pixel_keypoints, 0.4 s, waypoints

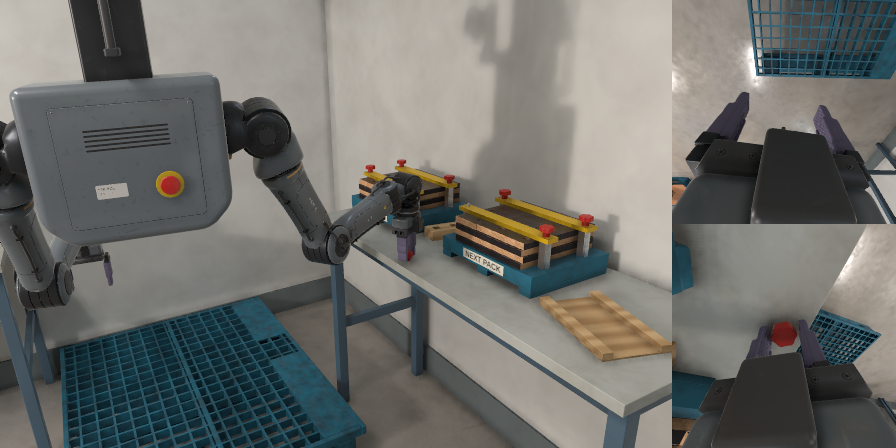R 210 87 1592, 4 94 33, -54 30 -78, 41. L -711 173 1558, 5 94 34, 95 -15 27, 94. Base. Camera 1501, -5 -94 -34

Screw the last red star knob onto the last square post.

R569485500573538496566546505 B500500500
